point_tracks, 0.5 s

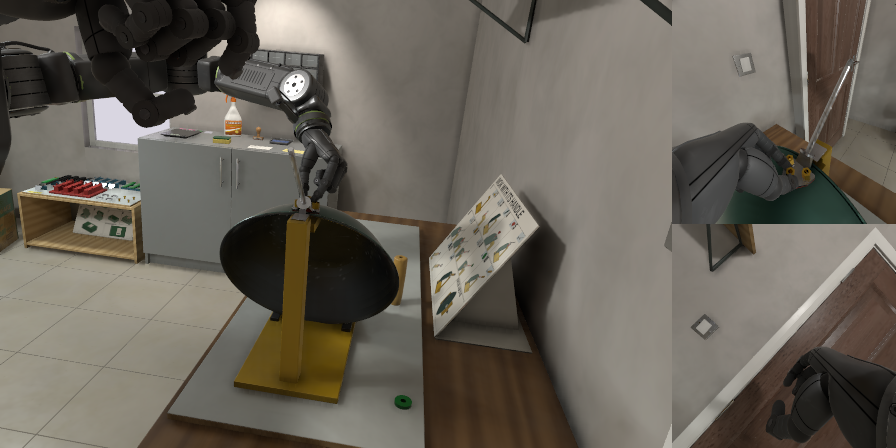R -63 -66 258, 57 80 18, 81 -51 -30, 11, tips 14 23 91, 14 56 92, 5 36 62, -8 34 55, -17 33 50. L -41 -43 789, -35 92 -15, -84 -24 49, 1, tips 13 -29 105, 13 -48 106, 5 -37 57, -8 -35 51, -18 -34 46. Base. Camera 538, 8 -94 -33
0: (58.4, -118.9, 0.236)
1: (191.9, 113.2, 0.262)
2: (235.7, 78.6, 0.253)
3: (0.014, 0.023, 0.091)
4: (0.014, 0.056, 0.092)
5: (0.005, 0.036, 0.062)
6: (-0.008, 0.034, 0.055)
7: (-0.017, 0.033, 0.050)
10: (335.5, 127.6, 0.807)
11: (303.7, 194.2, 0.794)
12: (314.2, 197.0, 0.784)
13: (0.013, -0.029, 0.105)
14: (0.013, -0.048, 0.106)
15: (0.005, -0.037, 0.057)
16: (-0.008, -0.035, 0.051)
17: (-0.018, -0.034, 0.046)
base: (0.000, 0.000, 0.000)

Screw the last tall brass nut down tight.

0: (57.8, -118.9, 0.236)
1: (191.5, 113.2, 0.262)
2: (235.4, 78.5, 0.253)
4: (0.015, 0.055, 0.092)
7: (-0.018, 0.033, 0.050)
10: (334.5, 126.2, 0.807)
11: (303.2, 193.0, 0.793)
12: (314.0, 195.7, 0.783)
14: (0.013, -0.049, 0.106)
